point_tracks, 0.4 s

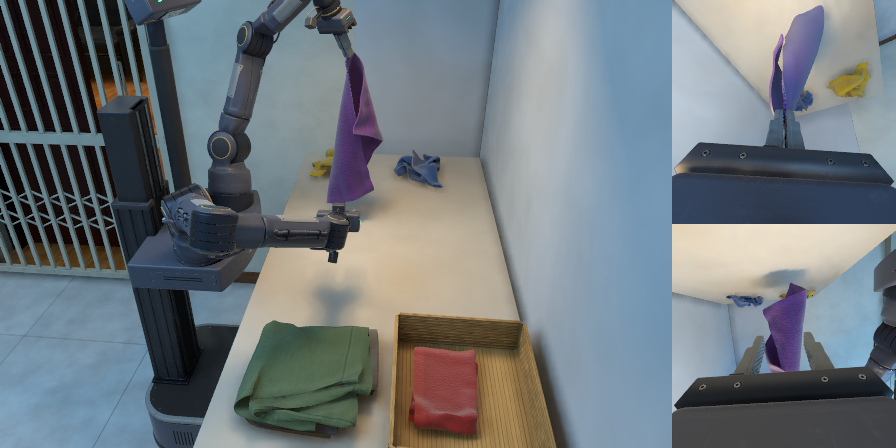R 17 -30 1558, 11 -23 97, -99 -4 10, 52. L 34 -493 1614, 38 69 62, -70 -22 68, 3. Base. Camera 973, -1 -85 -52
0: (336.7, 221.9, 1.442)
1: (354.1, 212.6, 1.554)
2: (328.3, 211.6, 1.561)
10: (330.6, 13.0, 1.540)
11: (344.1, 51.3, 1.621)
12: (349.7, 51.4, 1.606)
base: (0.000, 0.000, 0.000)

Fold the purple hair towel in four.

0: (336.7, 221.9, 1.442)
1: (354.1, 212.7, 1.554)
2: (328.3, 211.6, 1.561)
10: (329.2, 14.5, 1.534)
11: (345.3, 50.5, 1.620)
12: (349.9, 51.5, 1.603)
